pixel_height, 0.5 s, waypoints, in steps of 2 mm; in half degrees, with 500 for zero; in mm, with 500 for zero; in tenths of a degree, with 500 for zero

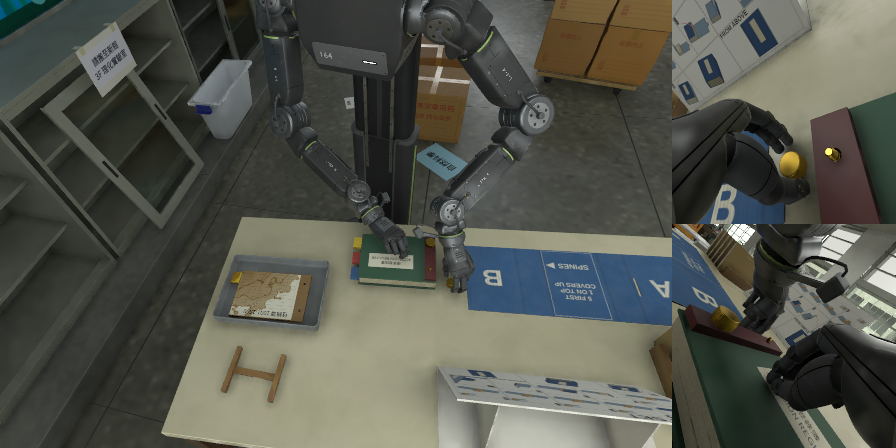R 105 893 635, 30 86 -41, 51 -51 -69, 0, tips 14 40 102, 21 44 105, 5 42 104, -8 35 51, -18 34 46. L 226 922 560, 0 100 0, -29 0 96, 36, tips 13 -15 105, 19 -64 105, 5 -64 105, -8 -34 56, -18 -33 50. Base. Camera 1720, -6 76 64, 100 8 0

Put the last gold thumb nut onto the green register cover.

R401255409501500500500t500501500i498495498m500494499r500500500l500500500 L451282396t500500500i500500500m500500500r500500499l500500499 B500500500
